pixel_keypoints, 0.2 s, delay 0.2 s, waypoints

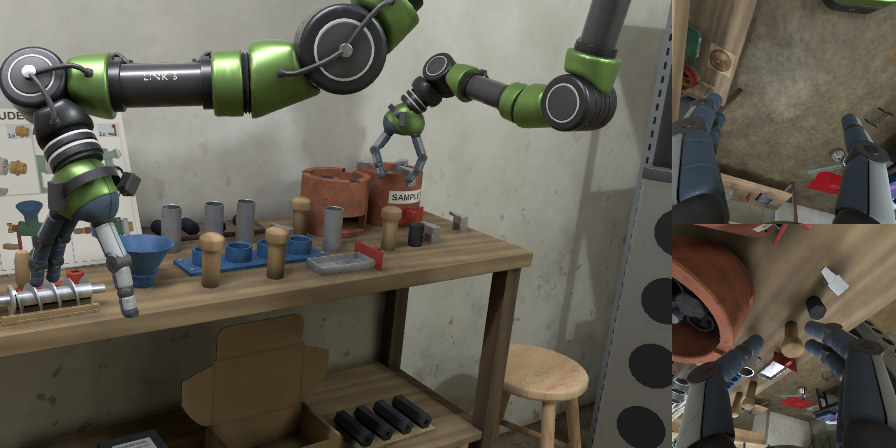R 132 -111 1612, -15 99 9, 97 16 -18, 45, tips 0 -32 145, 12 31 146, -12 31 147. L -293 75 856, -7 96 26, 84 20 -51, 126, tips 0 75 145, 12 -74 147, -12 -74 147. Base. Camera 457, 8 -96 -26

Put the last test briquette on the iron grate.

R592394508566469501593476488t500501500i500500500m500501499 L248445501293618501211572501 B500499500
